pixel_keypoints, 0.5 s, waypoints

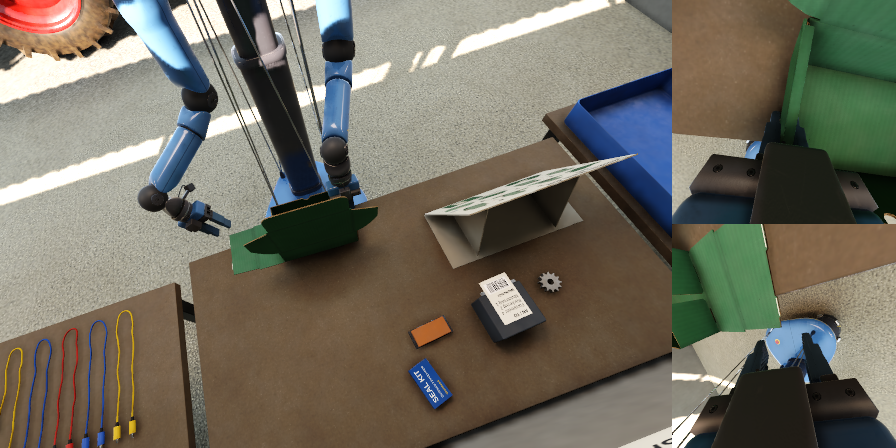R -378 12 1041, 59 38 71, -79 46 41, 50. L 42 -36 1017, 21 75 63, -96 28 -2, 13. Base. Camera 1717, -11 -44 -89

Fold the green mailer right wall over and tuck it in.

R370493605405510554400522562 L505439509508486507516483507 B500500500
